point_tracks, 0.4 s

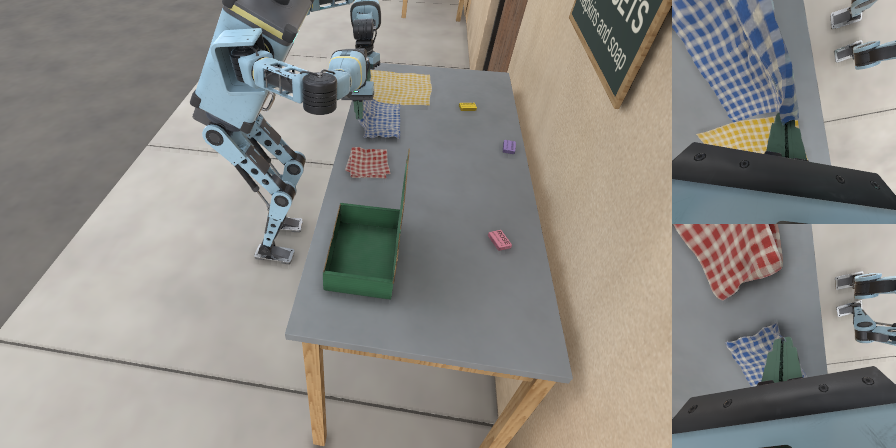R 85 -394 1613, 10 71 70, -98 -6 20, 2. L 122 -568 1781, 10 72 69, -77 -39 51, 2. Base. Camera 973, 0 -70 -71
0: (356.0, 83.6, 1.529)
1: (361.3, 114.3, 1.610)
2: (355.4, 114.2, 1.615)
10: (363.8, 51.8, 1.698)
11: (363.2, 80.6, 1.786)
12: (367.6, 81.8, 1.775)
base: (0.000, 0.000, 0.000)

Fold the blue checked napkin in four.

0: (366.5, 83.3, 1.524)
1: (369.4, 114.1, 1.608)
2: (363.0, 113.7, 1.611)
10: (371.9, 51.4, 1.694)
11: (369.2, 80.1, 1.784)
12: (373.4, 81.5, 1.774)
